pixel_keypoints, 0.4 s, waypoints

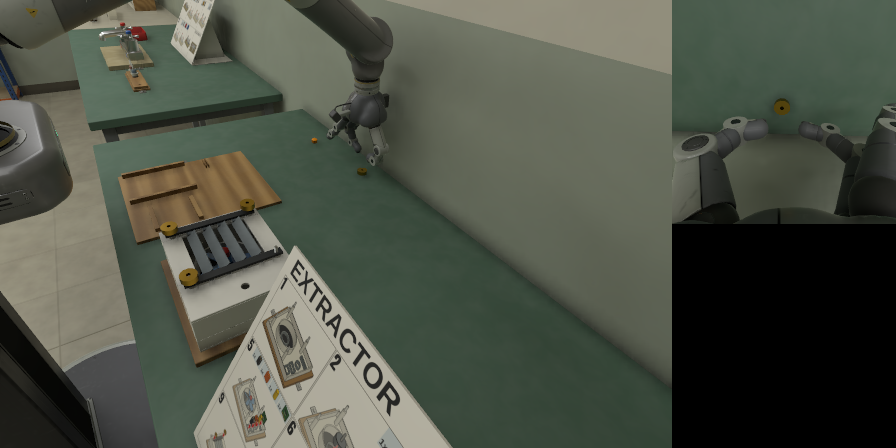R 74 -183 972, 1 74 68, -52 -57 63, 37, tips 0 -32 158, 30 123 158, 0 29 160, -30 123 159. Base. Camera 511, 5 -78 -63

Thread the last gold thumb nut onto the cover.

R526364534531430533520415532t500500500i500502499m500500500r500502498 B500500500
